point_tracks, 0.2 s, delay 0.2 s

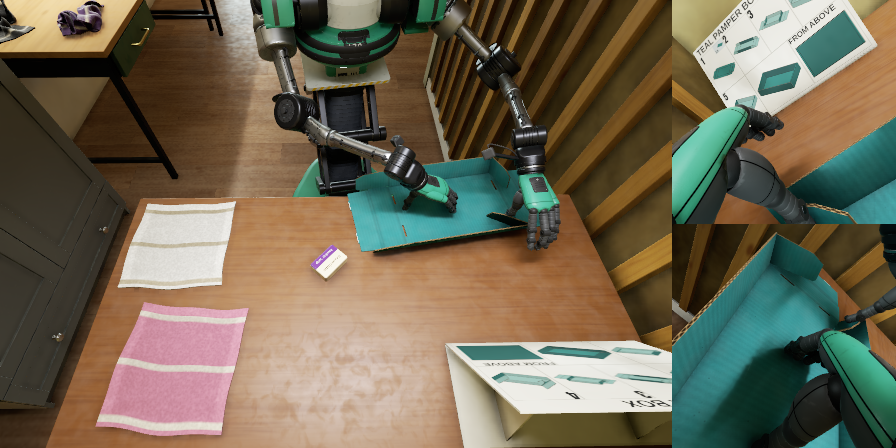R 254 -54 941, 4 56 83, 99 -12 3, 96, tips 15 -14 122, 21 106 124, 4 106 125, -13 107 122, -28 104 102. L 454 14 832, 2 80 60, -10 -60 80, 96, tips 15 16 120, 21 -106 124, 4 -106 125, -12 -107 122, -28 -104 102. Base. Camera 774, 0 -55 -84
0: (435.3, 174.6, 0.842)
1: (405.8, 206.2, 0.939)
2: (446.8, 201.4, 0.943)
3: (0.015, -0.014, 0.122)
4: (0.021, 0.106, 0.124)
5: (0.004, 0.106, 0.125)
6: (-0.013, 0.107, 0.122)
7: (-0.028, 0.104, 0.102)
10: (536.0, 186.7, 0.760)
11: (507.5, 215.2, 0.878)
12: (532.8, 244.1, 0.786)
13: (0.015, 0.016, 0.120)
14: (0.021, -0.106, 0.124)
15: (0.004, -0.106, 0.125)
16: (-0.012, -0.107, 0.122)
17: (-0.028, -0.104, 0.102)
base: (0.000, 0.000, 0.000)

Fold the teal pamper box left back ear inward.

0: (431.4, 181.4, 0.860)
1: (404.2, 211.0, 0.960)
2: (442.4, 206.4, 0.962)
3: (0.018, -0.008, 0.123)
5: (0.004, 0.102, 0.127)
10: (535.3, 191.2, 0.759)
11: (506.8, 219.0, 0.877)
12: (532.0, 248.4, 0.785)
13: (0.016, 0.016, 0.120)
15: (0.004, -0.107, 0.125)
